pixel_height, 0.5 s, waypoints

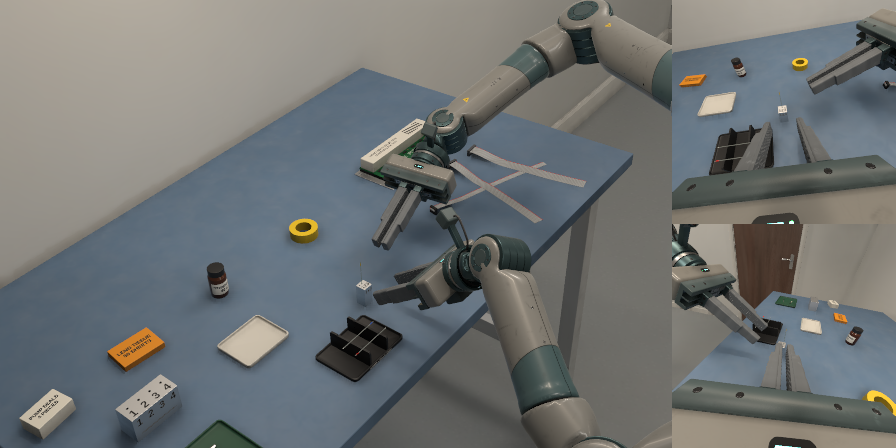R 24 944 1215, -51 37 -78, -84 0 55, 8. L 34 965 1110, -59 62 52, 66 0 75, 46. Camera 1030, -4 60 80, 100 6 0

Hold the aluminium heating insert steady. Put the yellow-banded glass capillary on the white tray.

R363264076500500500501 L366293023499498500488
